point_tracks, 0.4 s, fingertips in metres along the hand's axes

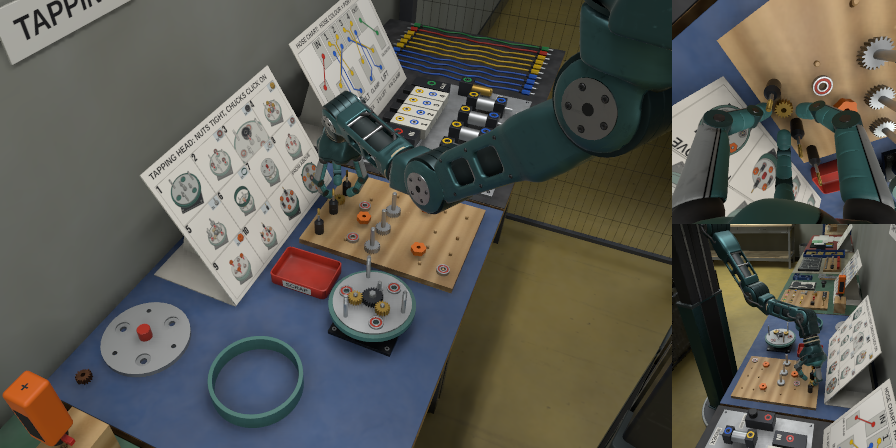R 7 -80 1273, 0 73 68, 12 67 -73, 34, tips 0 -25 152, 22 13 152, -22 13 152. Base. Camera 846, -1 -73 -68
0: (338.2, 140.9, 1.192)
1: (336.8, 178.9, 1.293)
2: (339.8, 194.4, 1.254)
3 thumb: (0.000, -0.025, 0.152)
4 index: (0.022, 0.013, 0.152)
5 middle: (-0.022, 0.013, 0.152)
base: (0.000, 0.000, 0.000)

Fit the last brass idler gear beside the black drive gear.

0: (338.2, 149.8, 1.207)
1: (336.8, 186.8, 1.308)
2: (339.7, 202.3, 1.269)
4 index: (0.021, 0.012, 0.152)
5 middle: (-0.021, 0.012, 0.152)
